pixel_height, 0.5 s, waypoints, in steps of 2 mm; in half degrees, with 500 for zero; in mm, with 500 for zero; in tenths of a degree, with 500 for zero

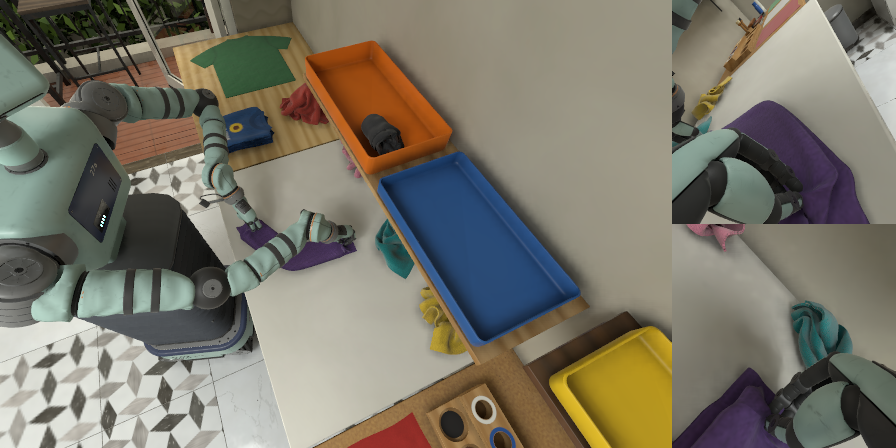R 32 893 458, 1 100 1, 94 -1 33, 0, tips 14 37 102, 18 48 105, 4 46 104. L -264 893 509, 2 100 -1, -79 2 62, 0, tips 13 -36 103, 19 -46 105, 4 -46 104. Base. Camera 1696, 1 86 51, 100 -1 0

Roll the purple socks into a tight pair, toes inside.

R342242398500500500500t501510496i499489496m500497499 L252227398t502489495i498509496m500504498 B500500500
